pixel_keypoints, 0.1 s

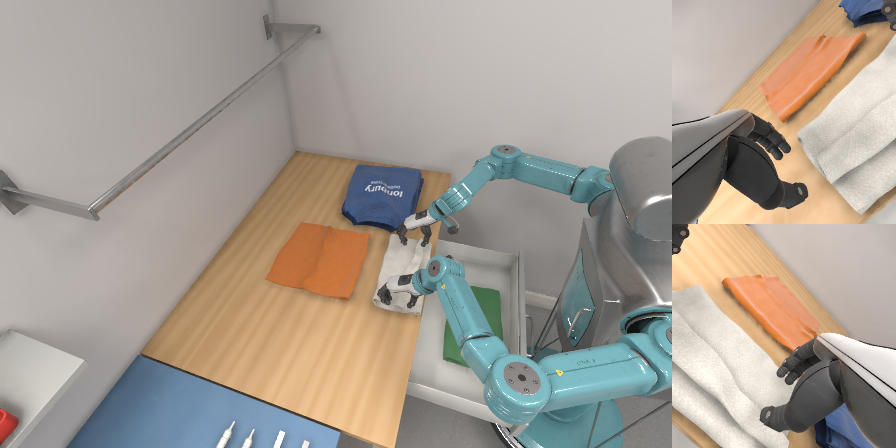R 259 60 1163, 8 72 69, -96 -13 24, 43, tips 15 18 125, 21 76 125, 4 76 126. L 181 222 1003, 8 72 69, 92 21 -32, 44, tips 15 -17 124, 21 -76 125, 5 -77 125. Base. Camera 1730, -6 -72 -69

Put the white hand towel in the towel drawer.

R577485503586527502564523504t500501500i500500500m500500500 L562573504573618502548607505t500500500i500500500 B500500500
